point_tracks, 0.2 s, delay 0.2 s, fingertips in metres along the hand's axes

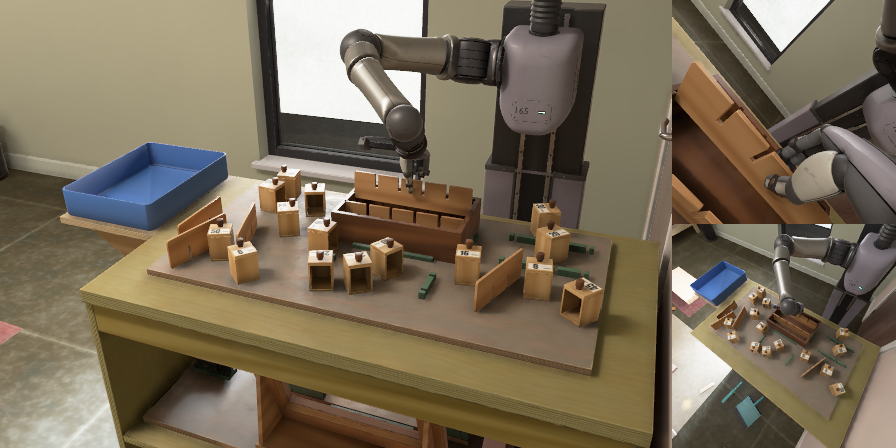R 163 -81 1460, 3 89 46, 40 -44 81, 4, tips 12 31 105, 20 48 106, 5 48 105, -9 34 55. Base. Camera 721, -3 -89 -46
0: (411.8, 132.5, 1.404)
1: (408.9, 187.6, 1.450)
2: (412.4, 183.1, 1.470)
3 thumb: (0.012, 0.031, 0.105)
4 index: (0.020, 0.048, 0.106)
5 middle: (0.005, 0.048, 0.105)
6 ring: (-0.009, 0.034, 0.055)
base: (0.000, 0.000, 0.000)

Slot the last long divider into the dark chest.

0: (411.8, 138.8, 1.411)
1: (409.1, 193.0, 1.459)
2: (412.0, 189.3, 1.475)
3 thumb: (0.014, 0.042, 0.101)
4 index: (0.019, 0.042, 0.103)
5 middle: (0.005, 0.042, 0.103)
